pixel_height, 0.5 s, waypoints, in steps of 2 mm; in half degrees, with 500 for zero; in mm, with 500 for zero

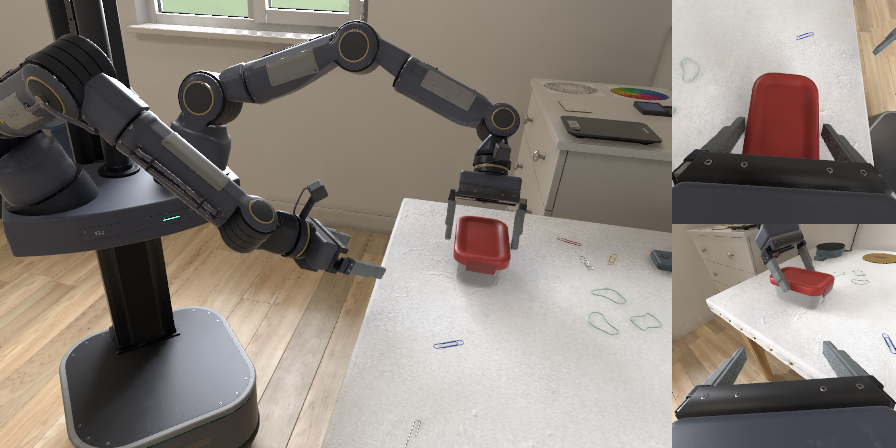R 54 461 747, 78 47 41, 46 0 -89, 110. L 286 458 810, -15 81 -57, -97 -1 25, 110. Camera 1273, 1 47 88, 100 -3 0

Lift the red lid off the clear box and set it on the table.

L480237408500500500477
